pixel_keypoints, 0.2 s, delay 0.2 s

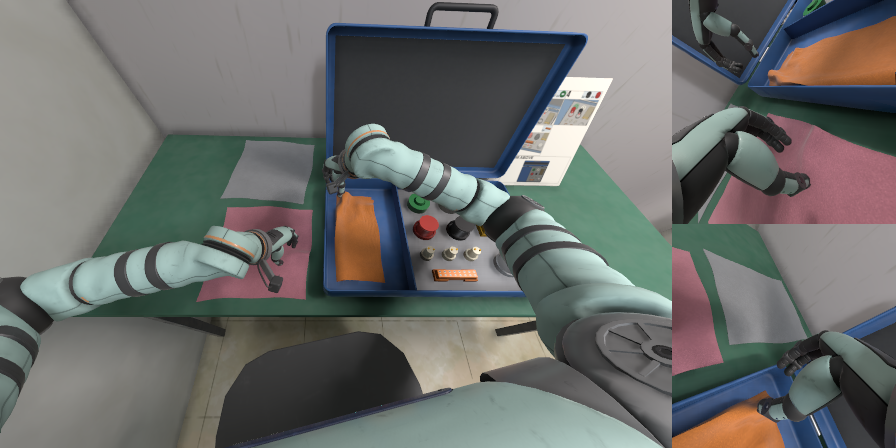R -4 -97 579, -3 53 85, -50 -74 45, 41, tips 13 13 105, 18 66 105, 4 66 105. L -119 69 538, -3 53 85, -43 76 -49, 38, tips 13 -14 105, 18 -65 105, 4 -65 105. Base. Head -12 49. Camera 1324, 3 -53 -85

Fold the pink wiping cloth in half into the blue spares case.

R477389500485454507473436493t500500500i500500500m500500500 L428508459430561466451533466t500501500i500499500m500500500 B500500500
